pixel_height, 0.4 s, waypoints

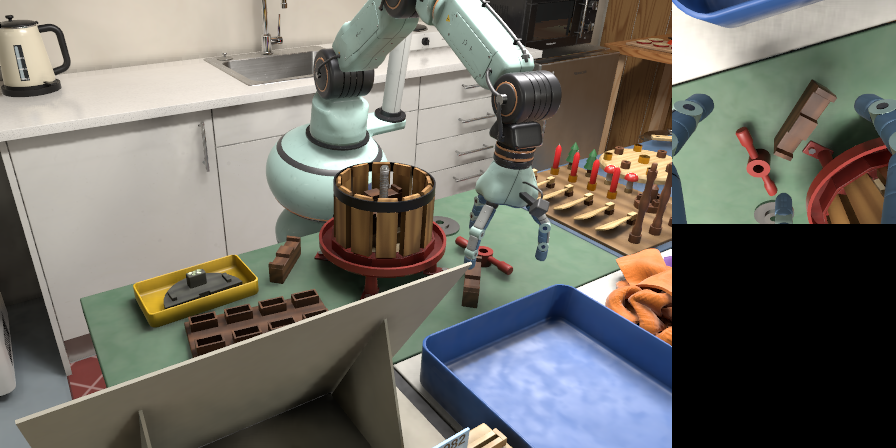R 262 481 831, -5 100 2, -96 -5 26, 131, tips 0 -73 147, 64 37 147, -64 36 147. Base. Camera 576, 0 47 88, 100 1 0

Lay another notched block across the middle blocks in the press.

R488276030500500499511t500491500i507504500m493505500 B500500500
